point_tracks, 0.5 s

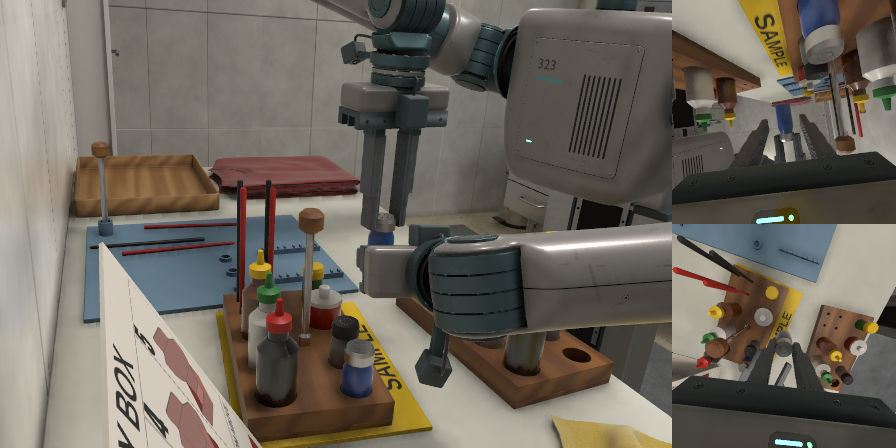R 61 -9 744, -7 94 34, 86 -11 49, 31. L 66 42 710, -17 -3 98, -98 -1 -17, 57. Base. Camera 429, 7 -94 -34
0: (392.2, 122.3, 0.703)
1: (365.6, 218.2, 0.731)
2: (398.8, 213.9, 0.756)
10: (420.8, 267.2, 0.591)
11: (358.6, 257.2, 0.703)
12: (419.9, 257.2, 0.716)
base: (0.000, 0.000, 0.000)

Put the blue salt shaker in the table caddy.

0: (392.2, 122.3, 0.703)
1: (375.9, 216.8, 0.739)
2: (389.0, 215.1, 0.749)
10: (411.5, 263.5, 0.620)
11: (353.1, 254.4, 0.731)
12: (412.2, 254.5, 0.745)
